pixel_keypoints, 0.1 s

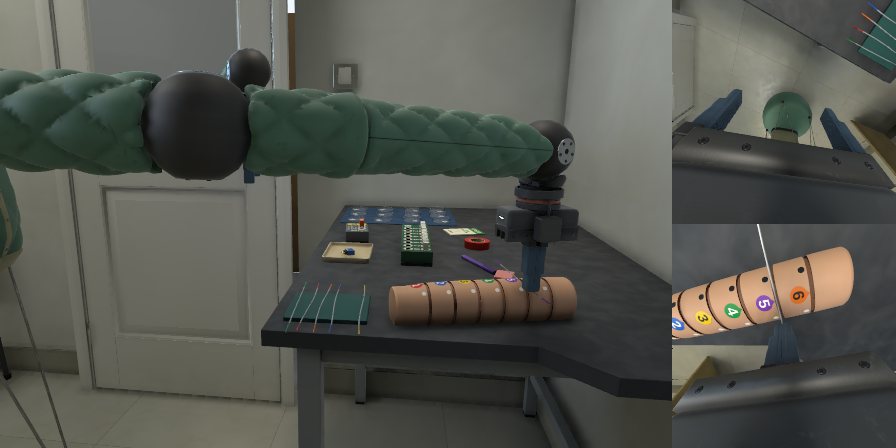R 308 93 791, 0 98 21, 100 -2 10, 0. L -176 -105 1054, 0 98 21, 6 21 -98, 110. Camera 1112, 0 -98 -21

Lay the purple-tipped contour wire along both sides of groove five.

R699475500683587499703586501 L414337500413430500419419500
